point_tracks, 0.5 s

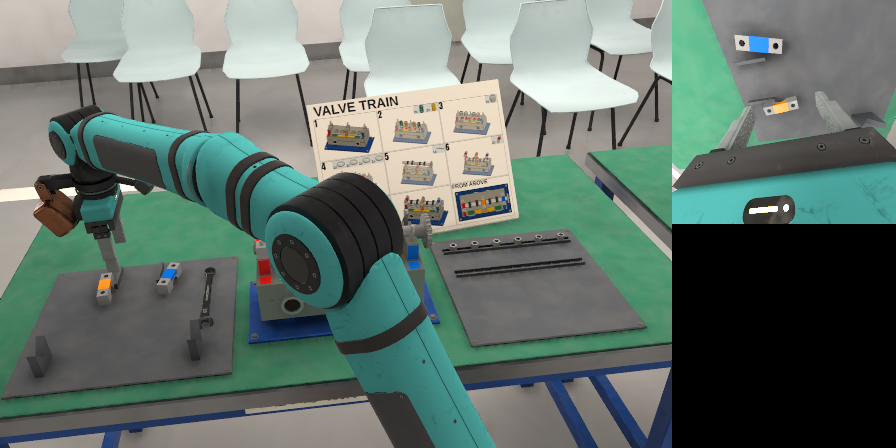R -396 47 1112, 5 85 53, 17 51 -84, 84. Camera 1500, -5 -85 -53
0: (98.3, 191.0, 1.049)
1: (118.8, 234.2, 1.156)
2: (111.4, 265.8, 1.068)

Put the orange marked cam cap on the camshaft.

0: (80.4, 210.7, 1.079)
1: (101.6, 250.8, 1.186)
2: (93.9, 283.0, 1.099)
